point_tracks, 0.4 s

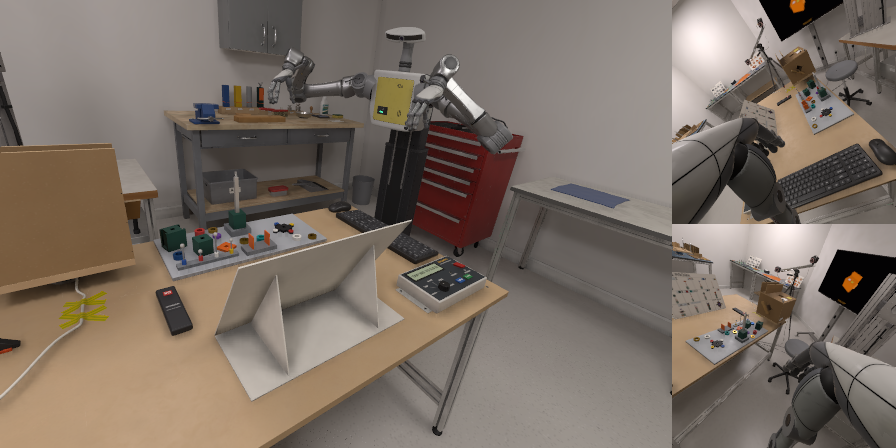R -244 -590 1566, 10 96 25, -67 25 -70, 104, tips 9 -10 133, 25 112 135, 6 113 135, -11 113 131. L 303 -368 1227, -10 90 42, 67 -25 70, 104, tips 9 10 133, 25 -112 135, 7 -113 135, -11 -113 131. Base. Camera 557, 10 -90 -42
0: (280.4, 72.6, 1.535)
1: (293.6, 99.9, 1.609)
2: (273.6, 99.5, 1.522)
3: (0.009, -0.010, 0.133)
4: (0.025, 0.112, 0.135)
5: (0.006, 0.113, 0.135)
6: (-0.011, 0.113, 0.131)
10: (422.6, 90.4, 1.177)
11: (423.8, 124.1, 1.270)
12: (407.5, 125.5, 1.183)
13: (0.009, 0.010, 0.133)
14: (0.025, -0.112, 0.135)
15: (0.007, -0.113, 0.135)
16: (-0.011, -0.113, 0.131)
base: (0.000, 0.000, 0.000)

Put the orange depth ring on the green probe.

0: (280.3, 72.7, 1.536)
1: (293.5, 99.9, 1.610)
2: (273.5, 99.5, 1.523)
5: (0.007, 0.113, 0.135)
10: (422.4, 90.3, 1.177)
11: (423.7, 123.9, 1.271)
12: (407.3, 125.3, 1.184)
base: (0.021, -0.048, 0.070)
